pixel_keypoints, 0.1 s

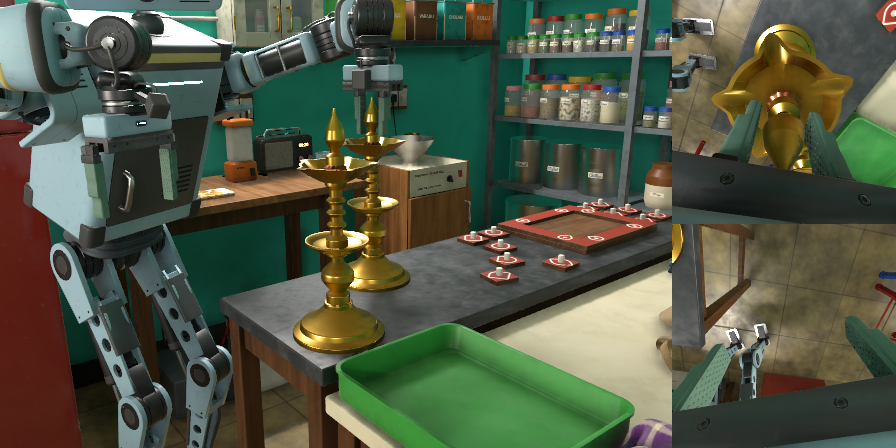R -277 -34 845, 3 96 26, -53 24 -82, 110. L 72 -187 1188, 2 96 27, 77 16 -62, 42. Base. Camera 449, -2 -96 -26

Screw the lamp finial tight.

R292332500 L535263499551357512520356488 B500500500
